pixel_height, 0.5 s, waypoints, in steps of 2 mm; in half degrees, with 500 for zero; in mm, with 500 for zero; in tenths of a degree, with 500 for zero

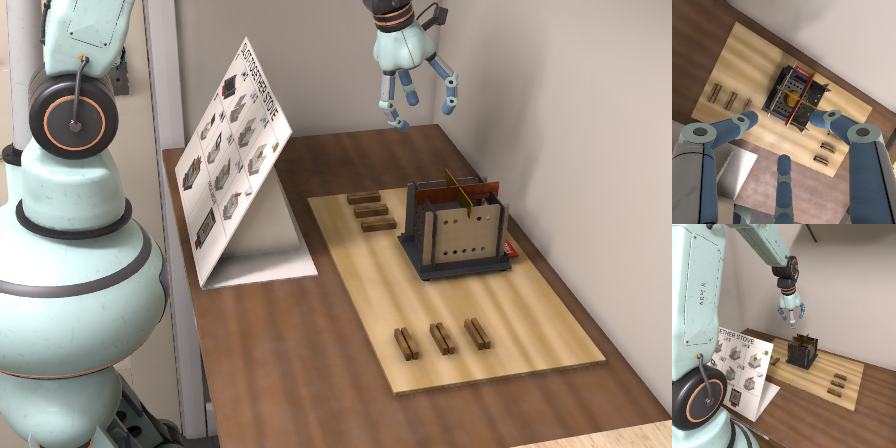R 140 608 1381, 30 95 8, 23 1 -97, 67, tips 0 -42 147, 35 21 147, -36 21 147. Base. Camera 1697, 1 51 86, 100 -1 0

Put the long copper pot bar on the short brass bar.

R417103548500500499501t500500500i500500500
